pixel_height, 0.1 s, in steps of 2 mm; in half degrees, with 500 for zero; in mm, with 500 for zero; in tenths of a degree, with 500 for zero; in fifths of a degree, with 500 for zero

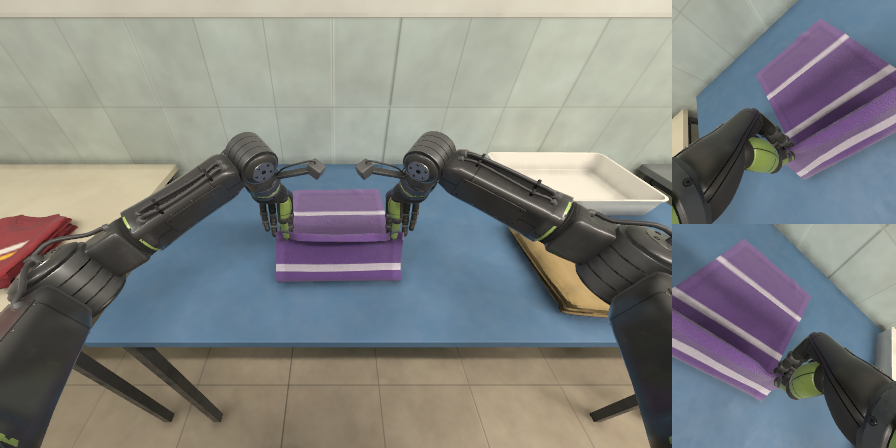R 129 428 446, -3 97 -26, 0 26 97, 0, tips 14 37 125, 22 51 126, 3 53 125, -13 47 122, -28 49 109. L -113 427 444, 4 97 -25, 1 -25 -97, 0, tips 16 -39 125, 22 -53 127, 5 -53 125, -13 -47 122, -28 -49 109. Base. Head 0 42. Camera 1328, 0 67 74, 100 0 0

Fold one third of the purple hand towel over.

R390228446498501500500t507542477i497475487m501489495r500500500l500501500 L287228446498500500500t505457475i497526487m500511494r500499500l500500500 E500499
